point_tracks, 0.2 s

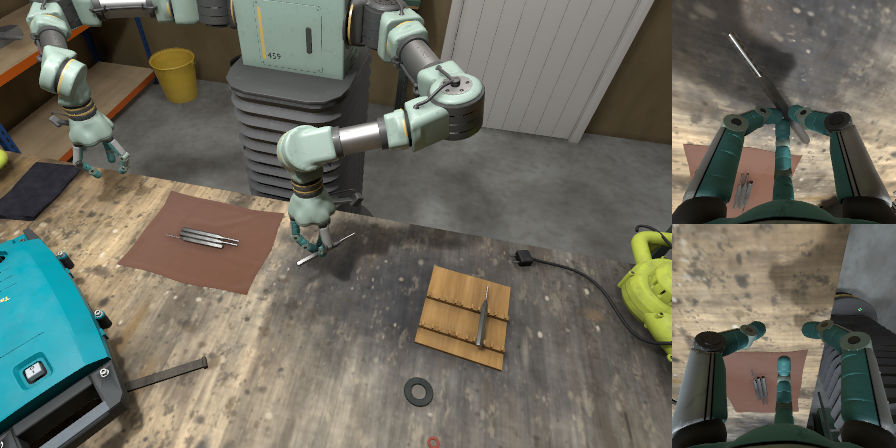R -553 -141 1030, -1 67 74, 71 -52 48, 48, tips 0 -32 147, 28 16 146, -28 16 146. L -38 50 901, 10 77 63, 54 49 -68, 6, tips 0 14 146, 8 -7 145, -7 -6 145. Base. Camera 787, 1 -67 -74
0: (87.8, 124.0, 0.941)
1: (95.2, 171.9, 1.014)
2: (122.0, 159.1, 1.047)
3: (0.000, -0.032, 0.147)
4: (0.028, 0.016, 0.146)
5: (-0.028, 0.016, 0.146)
10: (309.8, 201.3, 0.826)
11: (320.5, 249.7, 0.892)
12: (314.2, 243.2, 0.910)
13: (0.000, 0.014, 0.146)
14: (0.008, -0.007, 0.145)
15: (-0.007, -0.006, 0.145)
base: (0.000, 0.000, 0.000)

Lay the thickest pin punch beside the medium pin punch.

0: (87.7, 124.0, 0.941)
1: (95.1, 172.0, 1.014)
2: (122.1, 159.1, 1.047)
3: (0.000, -0.033, 0.147)
10: (279.8, 189.5, 0.853)
11: (289.6, 238.9, 0.915)
12: (287.0, 234.0, 0.930)
13: (0.000, 0.009, 0.144)
14: (0.005, -0.003, 0.143)
15: (-0.005, -0.002, 0.143)
